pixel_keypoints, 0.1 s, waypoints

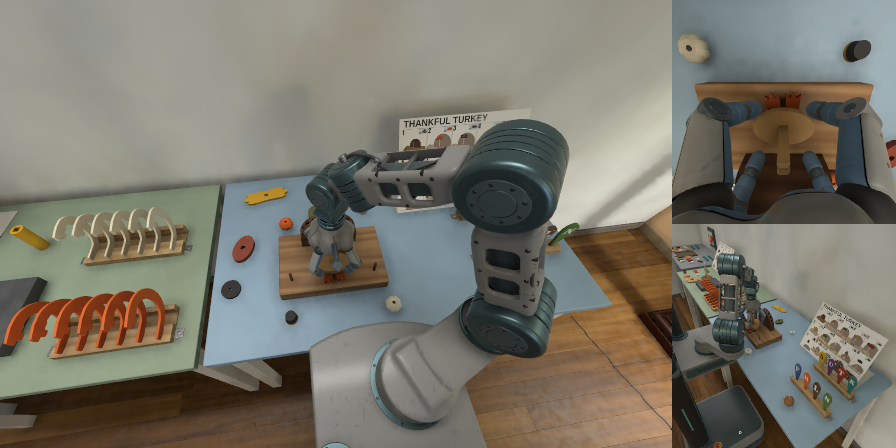R -10 86 720, 0 59 81, -80 -49 36, 85, tips 0 -52 158, 52 0 157, 0 52 157, -52 0 157. Base. Head -7 54. Camera 742, 0 -59 -81

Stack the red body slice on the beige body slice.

R494501473512560474478525479i501500500m500501500r500500500 B500500500 E501499
